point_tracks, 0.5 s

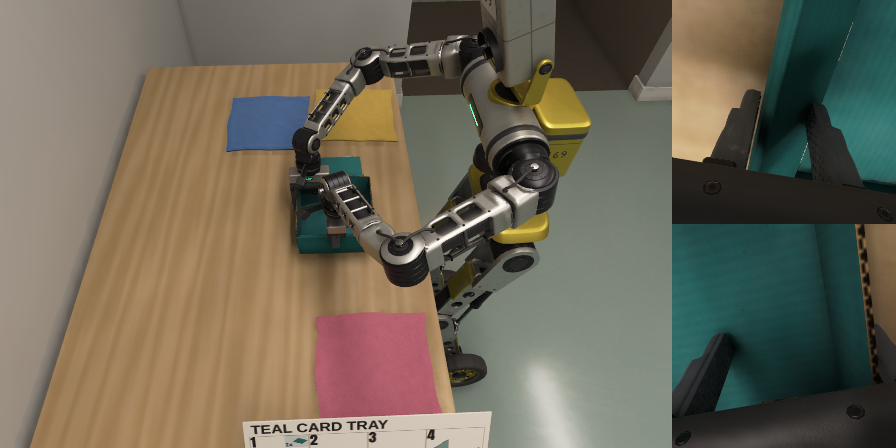R -70 -53 1451, 4 80 60, -100 6 -1, 81. L -2 35 1333, -1 59 80, -4 -80 59, 35. Base. Camera 1128, 0 -61 -79
0: (308.0, 169.1, 1.379)
1: (328.3, 203.8, 1.451)
2: (293.6, 205.8, 1.450)
10: (334.8, 208.4, 1.236)
11: (333.7, 227.8, 1.349)
12: (334.6, 244.8, 1.317)
base: (0.000, 0.000, 0.000)

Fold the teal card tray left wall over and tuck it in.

0: (308.8, 172.0, 1.388)
1: (328.0, 206.5, 1.462)
2: (293.6, 207.9, 1.459)
10: (334.5, 211.2, 1.242)
11: (333.9, 231.2, 1.354)
12: (334.9, 247.7, 1.321)
